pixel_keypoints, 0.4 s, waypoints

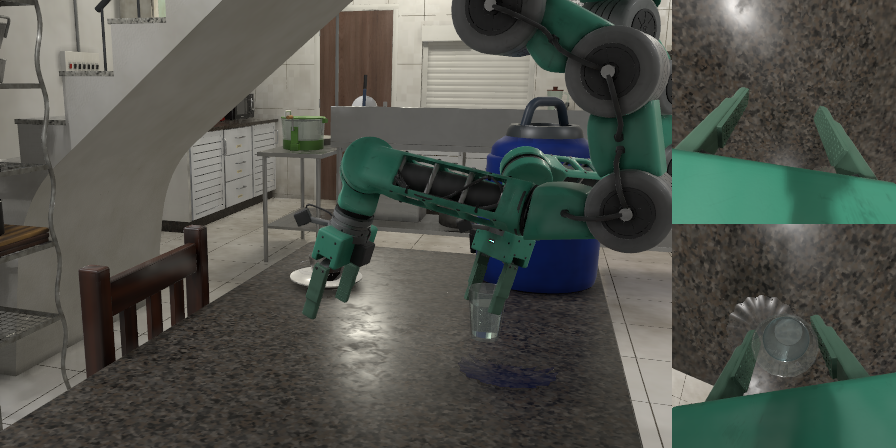R 262 143 1195, -29 95 9, -36 -20 91, 67. L -15 130 1105, -26 90 36, 53 -17 83, 88. Base. Camera 1283, 1 -98 -21

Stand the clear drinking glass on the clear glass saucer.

R686547466681656467651636459 L510520500507603500472629500 B500500500
